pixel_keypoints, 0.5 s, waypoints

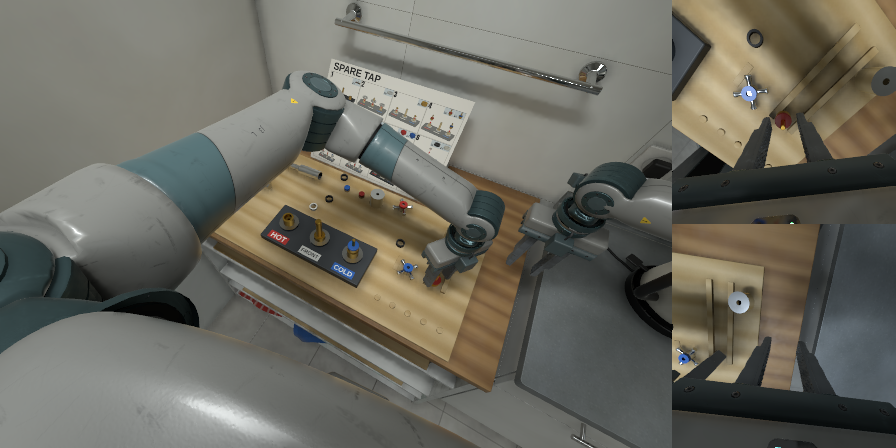R 423 90 689, 0 55 84, 86 42 -28, 42. L 248 129 745, 0 55 83, 93 -30 20, 42. Base. Head 24 56. Camera 740, 0 -55 -83

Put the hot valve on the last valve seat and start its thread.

R717517500671549500699568500 L613547516 B500500500
